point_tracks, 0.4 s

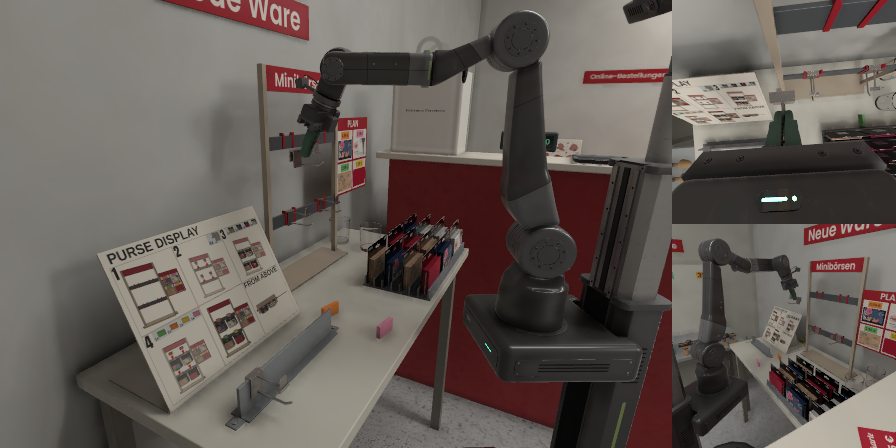R -78 -186 994, -39 80 46, 48 -25 84, 3. Base. Camera 524, 1 -96 -29
0: (322.2, 106.9, 0.939)
1: (302.3, 151.1, 0.984)
2: (307.2, 150.3, 1.003)
base: (0.000, 0.000, 0.000)

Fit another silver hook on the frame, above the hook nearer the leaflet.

0: (322.2, 80.9, 0.993)
1: (304.1, 124.2, 1.040)
2: (308.2, 123.9, 1.056)
